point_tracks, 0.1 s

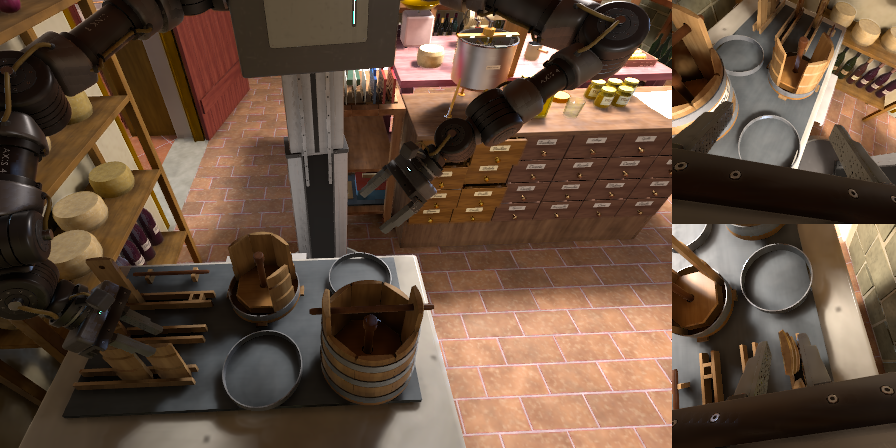R -335 209 655, 59 56 59, 5 70 -71, 31. L 84 -33 774, -72 63 29, -30 -66 69, 110. Base. Camera 774, -1 -71 -70
0: (83.6, 310.7, 0.585)
1: (154.0, 325.7, 0.674)
2: (144.8, 352.1, 0.637)
10: (419.0, 169.9, 0.739)
11: (363.8, 189.2, 0.819)
12: (386.5, 228.0, 0.729)
base: (0.000, 0.000, 0.000)

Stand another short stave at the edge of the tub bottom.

0: (85.0, 312.1, 0.588)
1: (154.7, 326.9, 0.676)
2: (145.7, 353.3, 0.640)
10: (419.0, 170.0, 0.739)
11: (363.8, 189.3, 0.819)
12: (386.5, 228.1, 0.729)
